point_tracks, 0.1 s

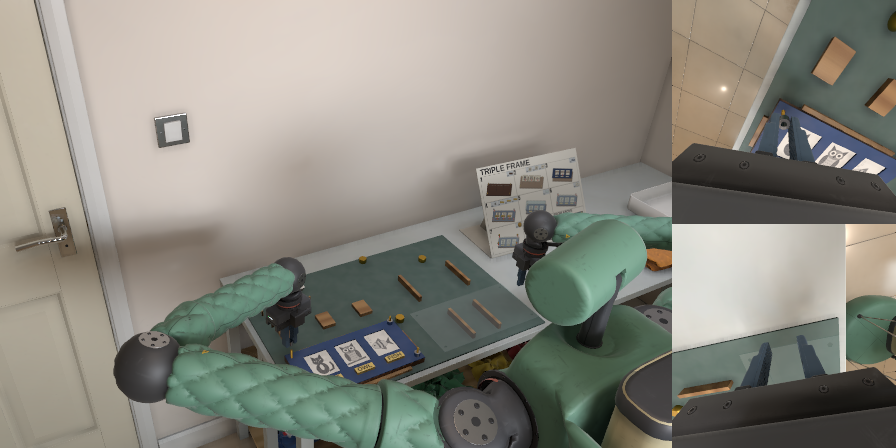R 559 182 1824, -2 85 53, 46 48 -75, 36. L -120 299 1600, -2 85 53, 74 -35 58, 14. Base. Camera 1188, 1 -85 -53
0: (532.9, 251.3, 1.760)
1: (518.7, 279.6, 1.845)
2: (531.8, 290.2, 1.803)
10: (287.5, 302.8, 1.536)
11: (293.8, 335.9, 1.610)
12: (283.4, 342.0, 1.590)
base: (0.000, 0.000, 0.000)

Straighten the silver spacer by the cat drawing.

0: (532.9, 251.3, 1.760)
1: (518.7, 279.5, 1.845)
2: (531.8, 290.2, 1.803)
10: (289.0, 306.8, 1.536)
11: (294.6, 340.2, 1.608)
12: (285.7, 345.4, 1.592)
